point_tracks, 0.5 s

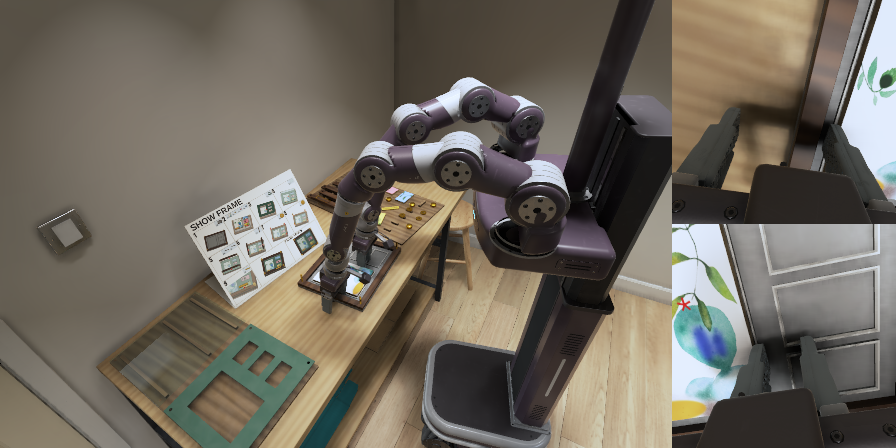R 94 123 1224, 0 76 65, 51 -56 66, 30. L -5 229 1098, -3 76 65, 50 -55 67, 76. Base. Camera 870, -9 -80 -60
0: (364.8, 233.2, 1.146)
1: (359.3, 263.9, 1.208)
2: (366.0, 254.7, 1.240)
10: (334.7, 271.6, 1.020)
11: (341.2, 287.6, 1.130)
12: (325.3, 309.1, 1.066)
base: (0.000, 0.000, 0.000)

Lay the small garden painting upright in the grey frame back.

0: (364.9, 232.3, 1.149)
1: (359.0, 263.5, 1.209)
2: (366.0, 254.1, 1.243)
10: (333.7, 272.3, 1.018)
11: (340.9, 287.7, 1.129)
12: (324.6, 310.1, 1.064)
